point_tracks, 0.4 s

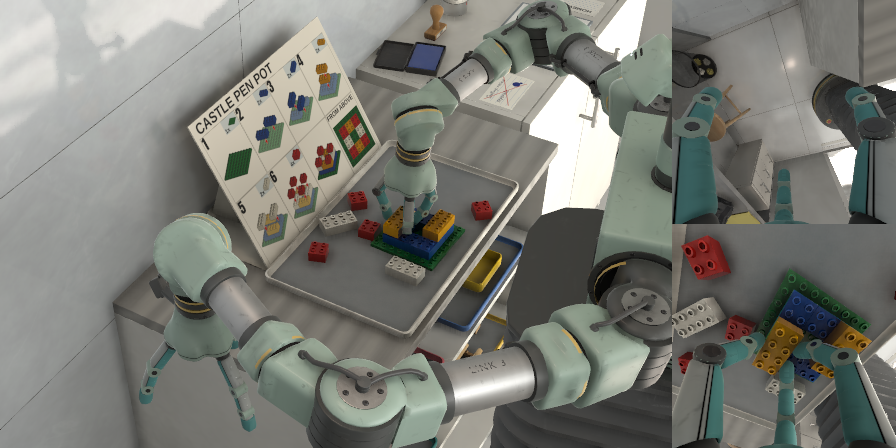R 124 -7 2024, -5 73 68, 85 39 -36, 30, tips 0 -33 147, 14 12 144, -14 12 144. L -165 210 1463, 1 76 65, 31 -62 72, 142, tips 0 82 147, 71 -41 147, -71 -41 147. Base. Camera 2171, 0 -76 -65
0: (409.9, 168.3, 1.942)
1: (391.6, 213.6, 2.033)
2: (415.8, 224.5, 2.015)
3: (0.000, -0.033, 0.147)
4: (0.014, 0.012, 0.144)
5: (-0.014, 0.012, 0.144)
10: (200.4, 319.1, 1.384)
11: (231.7, 340.2, 1.521)
12: (182.9, 430.4, 1.404)
13: (0.000, 0.082, 0.147)
14: (0.071, -0.041, 0.147)
15: (-0.071, -0.041, 0.147)
base: (0.000, 0.000, 0.000)

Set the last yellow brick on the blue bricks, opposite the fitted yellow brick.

0: (411.3, 157.2, 1.926)
1: (392.8, 205.6, 2.020)
2: (434.7, 218.7, 1.981)
3: (0.000, -0.048, 0.146)
4: (0.035, 0.022, 0.146)
5: (-0.036, 0.021, 0.146)
10: (200.8, 319.0, 1.384)
11: (232.0, 340.0, 1.520)
12: (183.3, 430.3, 1.404)
